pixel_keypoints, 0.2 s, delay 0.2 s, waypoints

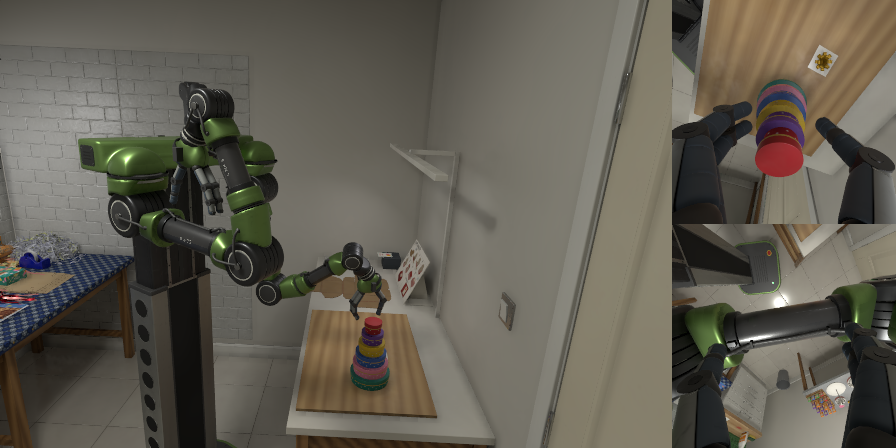R -339 -51 959, -5 96 27, 85 18 -49, 126, tips 0 -75 146, 12 74 147, -12 74 147. L 114 322 1457, -5 96 27, 94 -4 33, 70, tips 0 44 145, 12 -43 146, -12 -43 147. Base. Camera 1742, 4 -96 -27

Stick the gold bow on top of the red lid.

R356391501338460501379474501 L539609570548649570526654569t500500500i500500500m500500500 B500500500
